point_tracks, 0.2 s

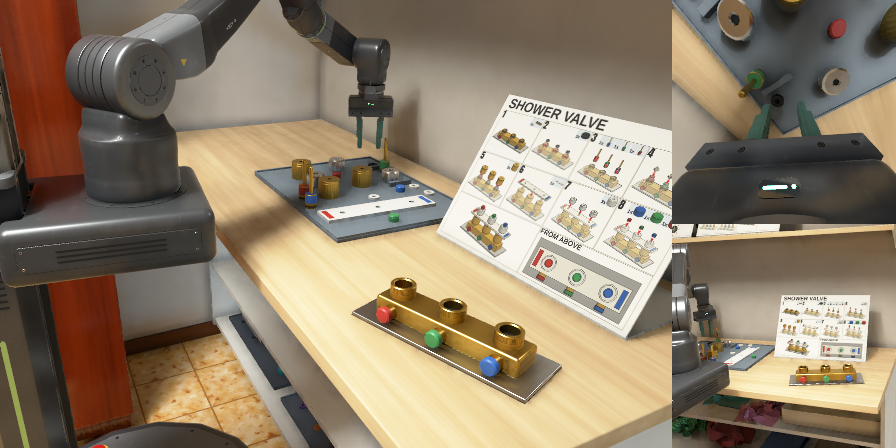R 85 -209 1511, -2 93 38, -100 -2 0, 37. Base. Camera 1258, 2 -92 -38
0: (370.0, 95.6, 1.466)
1: (378.9, 142.6, 1.511)
2: (357.0, 142.1, 1.511)
base: (0.000, 0.000, 0.000)

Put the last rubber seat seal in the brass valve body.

0: (374.9, 96.5, 1.475)
1: (383.6, 142.9, 1.523)
2: (361.9, 142.6, 1.521)
